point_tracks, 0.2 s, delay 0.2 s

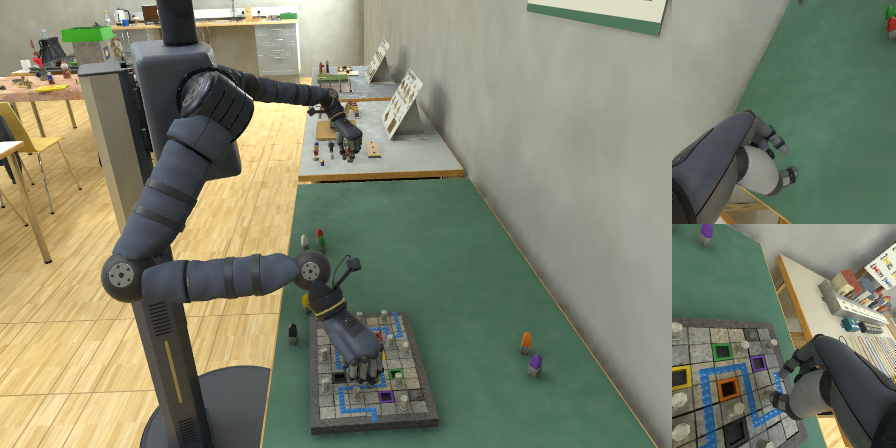R 48 281 895, 2 91 42, 76 26 -59, 9, tips 15 30 124, 15 64 126, 6 43 72, -10 41 63, -22 40 57. L 43 -238 1750, 3 89 45, -70 -30 65, 8, tips 15 -30 124, 15 -64 126, 6 -43 74, -10 -40 66, -21 -39 60. Base. Camera 732, -3 -89 -46
0: (361.5, 322.6, 0.844)
1: (354.8, 372.9, 0.904)
2: (367.4, 379.9, 0.887)
3: (0.015, 0.030, 0.124)
4: (0.015, 0.064, 0.126)
5: (0.006, 0.043, 0.072)
6: (-0.010, 0.041, 0.063)
7: (-0.022, 0.040, 0.057)
10: (346.1, 123.6, 1.696)
11: (344.1, 155.7, 1.760)
12: (349.7, 157.4, 1.741)
13: (0.015, -0.030, 0.124)
14: (0.015, -0.064, 0.126)
15: (0.006, -0.043, 0.074)
16: (-0.010, -0.040, 0.066)
17: (-0.021, -0.039, 0.060)
base: (0.000, 0.000, 0.000)

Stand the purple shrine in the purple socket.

0: (414.3, 314.1, 0.857)
1: (403.9, 365.6, 0.913)
2: (419.4, 368.9, 0.904)
5: (0.006, 0.043, 0.074)
6: (-0.010, 0.041, 0.066)
7: (-0.022, 0.039, 0.059)
10: (346.2, 123.6, 1.696)
11: (344.2, 155.8, 1.759)
12: (349.8, 157.4, 1.741)
14: (0.015, -0.063, 0.126)
